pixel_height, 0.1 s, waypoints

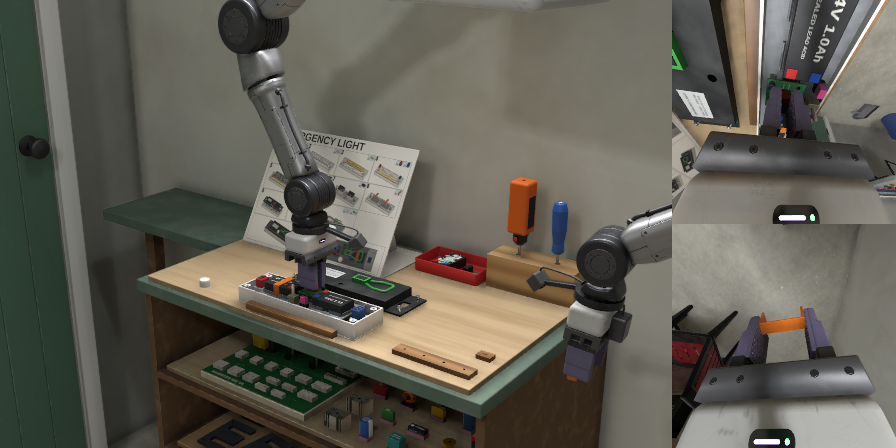R 357 628 1180, -10 99 7, 56 0 83, 46. L -55 662 1589, 0 100 0, -63 0 -78, 11. Base. Camera 737, 0 33 95, 100 1 0

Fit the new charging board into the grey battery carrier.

R584361110500499500490 L311284066500500500489 B500500500
